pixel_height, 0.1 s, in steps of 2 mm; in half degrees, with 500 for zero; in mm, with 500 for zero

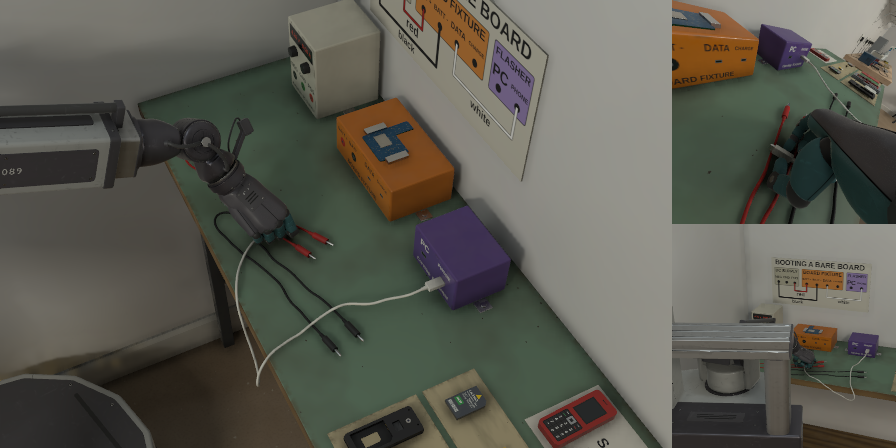R -114 1150 1004, 13 96 23, 75 6 -66, 0, tips 20 33 104, 19 60 102, 7 34 77, -9 30 69, -18 30 61. Camera 1994, -1 75 66, 100 1 0

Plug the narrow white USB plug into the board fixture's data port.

R276227423500500500507t497496502i498509505m499502507r500500505l500501505
